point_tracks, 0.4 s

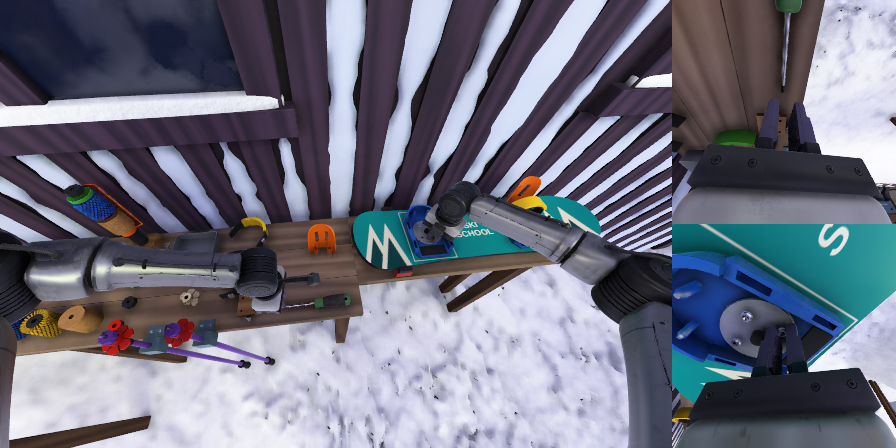R 308 38 705, 1 56 83, 72 57 -40, 9. L -148 191 573, 0 57 82, -2 82 -57, 16. Base. Head -6 55. Camera 663, 0 -57 -82
0: (449.4, 211.9, 0.605)
1: (429.6, 232.4, 0.710)
2: (438.0, 237.9, 0.699)
10: (264.1, 281.2, 0.475)
11: (275.2, 305.6, 0.563)
12: (277.5, 291.4, 0.583)
base: (0.000, 0.000, 0.000)
head: (-0.107, 0.960)

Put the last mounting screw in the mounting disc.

0: (450.2, 210.8, 0.601)
1: (431.4, 232.4, 0.704)
2: (437.2, 236.2, 0.697)
10: (231.4, 282.6, 0.428)
11: (241.9, 310.1, 0.514)
12: (259.4, 293.2, 0.536)
